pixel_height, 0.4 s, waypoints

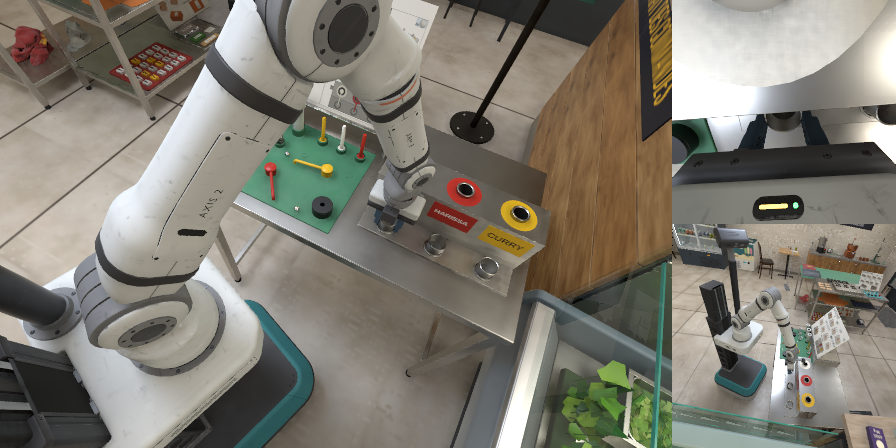R 182 653 408, 4 100 7, 89 0 -45, 41. Base. Camera 687, 7 85 52, 100 -9 0

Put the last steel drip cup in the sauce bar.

R387221033500500500514 B500500500
